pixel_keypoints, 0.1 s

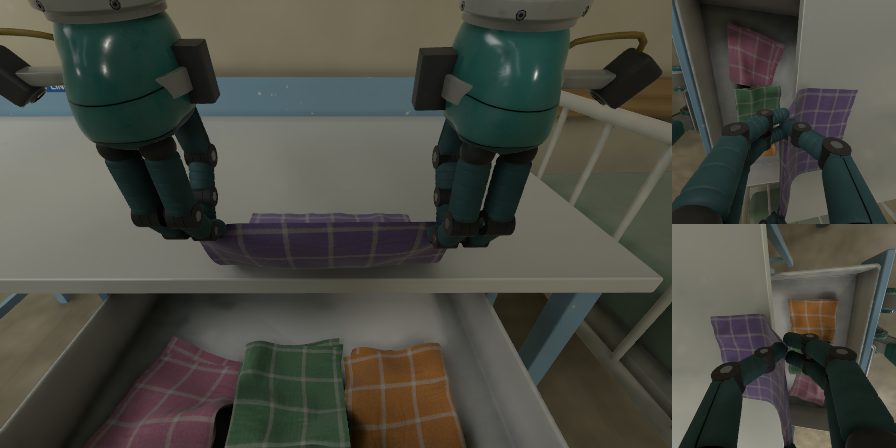R 96 -2 259, 3 71 70, 0 70 -71, 0, tips 0 -6 143, 12 7 145, -12 8 145. L -113 -4 257, 0 70 71, 0 -71 70, 0, tips 0 5 146, 12 -2 147, -12 -4 146. Base. Head 0 34. Camera 1058, 0 -83 -56

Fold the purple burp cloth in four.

R649241584604458541609478540t500505498i500495498m500497499 L316231589374453541367474540t500488494i500509496m500508497 B500500500
